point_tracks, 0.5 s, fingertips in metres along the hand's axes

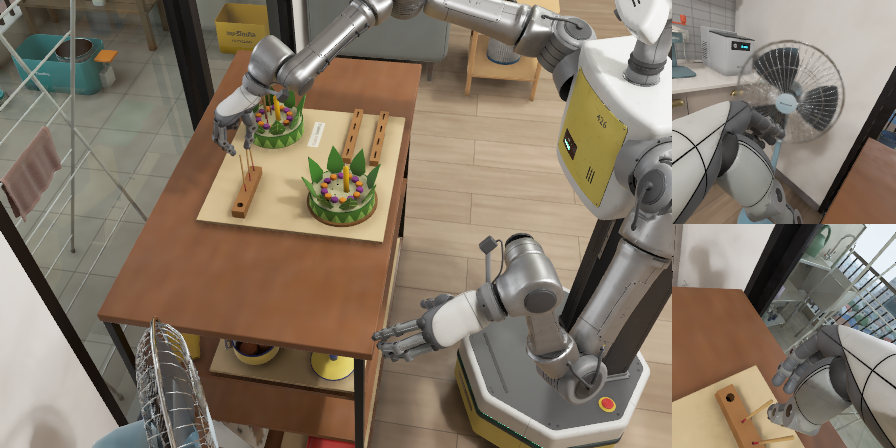R -230 -185 1513, 3 69 73, -94 26 -21, 20, tips 15 32 135, 26 68 135, 7 69 136, -10 43 71. L 118 167 1113, -56 15 81, 67 -49 56, 104, tips 9 10 133, 25 -112 135, 7 -113 135, -11 -113 131. Camera 1155, -3 -69 -73
0: (230.6, 103.3, 1.426)
1: (246.2, 143.0, 1.517)
2: (229.7, 147.0, 1.509)
3 thumb: (0.015, 0.032, 0.135)
4 index: (0.026, 0.068, 0.135)
5 middle: (0.007, 0.069, 0.136)
6 ring: (-0.010, 0.043, 0.071)
10: (451.7, 316.5, 1.015)
11: (424.1, 299.1, 1.147)
12: (380.3, 339.6, 1.078)
13 thumb: (0.009, 0.010, 0.133)
14 index: (0.025, -0.112, 0.135)
15 middle: (0.007, -0.113, 0.135)
16 ring: (-0.011, -0.113, 0.131)

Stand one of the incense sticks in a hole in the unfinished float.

0: (234.2, 117.2, 1.456)
1: (249.4, 155.3, 1.548)
2: (233.1, 159.3, 1.539)
3 thumb: (0.016, 0.032, 0.135)
6 ring: (-0.010, 0.043, 0.070)
10: (451.7, 316.3, 1.015)
11: (424.1, 299.0, 1.147)
12: (380.3, 339.5, 1.079)
